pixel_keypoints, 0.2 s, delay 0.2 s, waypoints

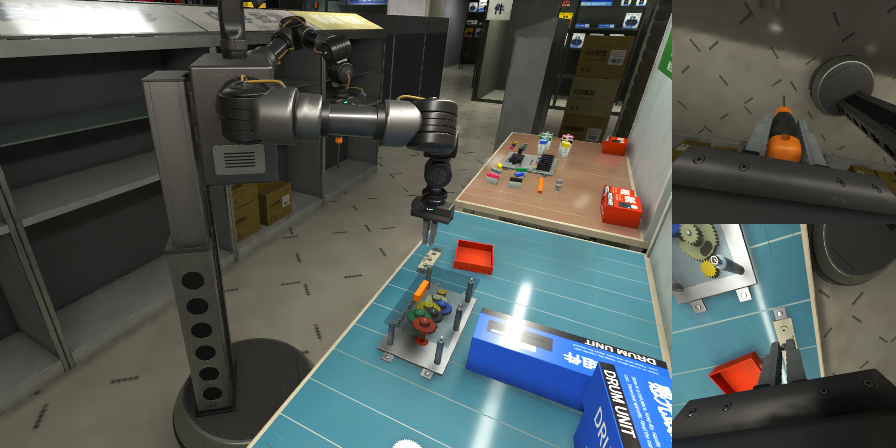R 270 46 1178, -2 90 44, -86 -24 45, 8. L 13 -355 1530, -2 89 45, -53 37 -76, 33. Base. Camera 661, 2 -89 -45

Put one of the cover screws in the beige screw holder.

R594489519592544520586542516 L503311499501360507504358491 B500500501
